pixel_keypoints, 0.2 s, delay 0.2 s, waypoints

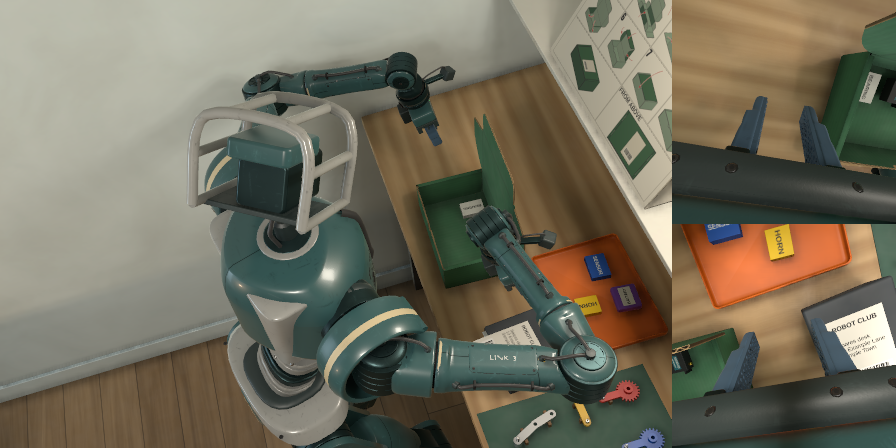R 358 106 1653, 46 48 75, 14 79 -59, 54. L 218 -202 1933, 40 54 74, 18 75 -64, 35. Base. Camera 1591, -16 -58 -80

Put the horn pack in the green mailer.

R696559498705578500718626499 L578311500599375500593350500 B500500500
